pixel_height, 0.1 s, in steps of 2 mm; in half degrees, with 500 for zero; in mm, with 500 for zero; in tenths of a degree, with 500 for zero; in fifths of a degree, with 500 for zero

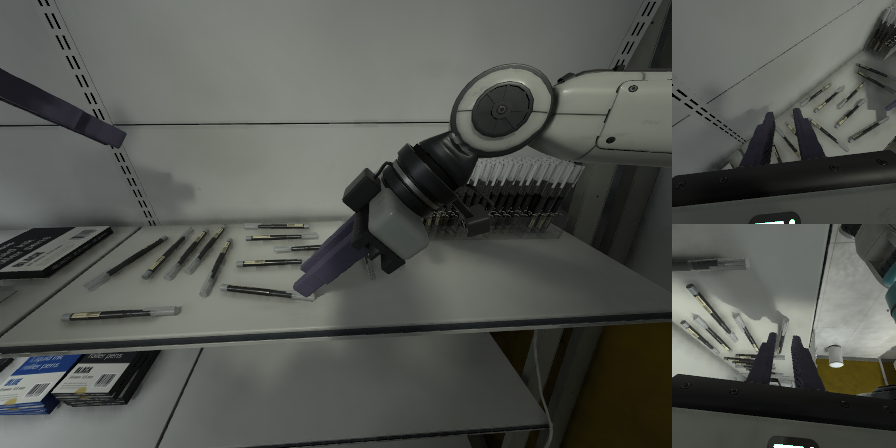R -37 218 225, -63 77 9, -14 0 -99, 24. L -318 53 329, 39 67 63, 86 0 -52, 30. Base. Head 13 31. Camera 1367, 0 51 86, 100 0 0

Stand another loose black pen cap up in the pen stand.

R310279571500501501500 L105133657 B500500500
